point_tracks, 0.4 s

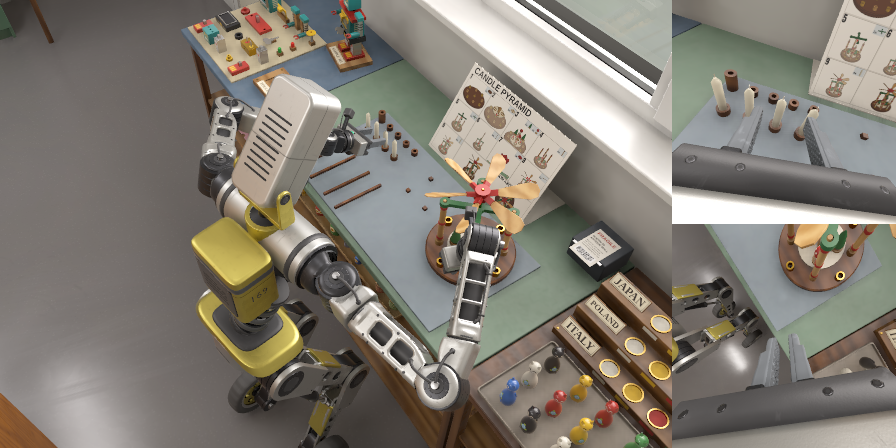R 275 99 1466, -3 32 95, 98 -18 10, 13. L 120 -270 2014, 72 -18 67, 62 59 -51, 52. Base. Camera 1508, -4 -62 -78
0: (470.2, 252.1, 1.353)
1: (450.7, 268.4, 1.465)
2: (465.1, 265.6, 1.468)
10: (346.3, 139.2, 1.934)
11: (381.7, 141.5, 1.995)
12: (366.5, 129.2, 2.032)
base: (0.000, 0.000, 0.000)

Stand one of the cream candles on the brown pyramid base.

0: (470.3, 251.9, 1.353)
1: (450.7, 268.3, 1.465)
2: (465.1, 265.5, 1.468)
10: (347.9, 138.9, 1.945)
11: (383.0, 140.5, 2.007)
12: (367.7, 128.3, 2.043)
